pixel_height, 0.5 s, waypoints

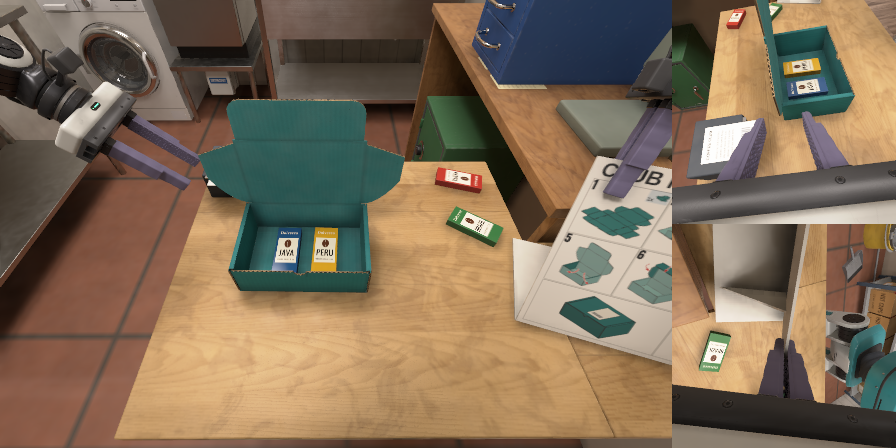R 403 311 315, -24 87 -43, -27 -48 -83, 3. L -271 373 420, 71 71 -1, -2 0 -100, 52. Base. Head 0 52. Camera 546, 0 78 62, 100 0 0

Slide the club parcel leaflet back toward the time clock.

R632190235501472499497 L186169174 B501500500
